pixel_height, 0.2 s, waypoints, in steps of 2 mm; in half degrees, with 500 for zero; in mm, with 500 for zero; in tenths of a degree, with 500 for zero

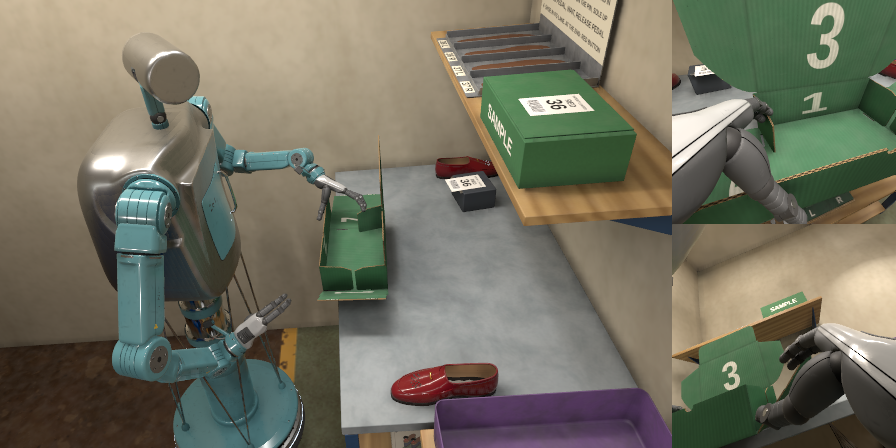R -236 991 1006, 62 -3 78, 55 -69 -47, 64, tips 15 7 124, 21 86 126, 4 87 125. L -76 978 1358, 1 76 -65, -100 1 0, 96, tips 0 11 120, 22 -130 106, 3 -132 107. Base. Camera 1901, -5 60 80, 100 8 0

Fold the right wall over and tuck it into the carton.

R282304452508517502501t500500500i500500500m500500500 L336217459500500503500t500499500i488499498m508506503 B500500500
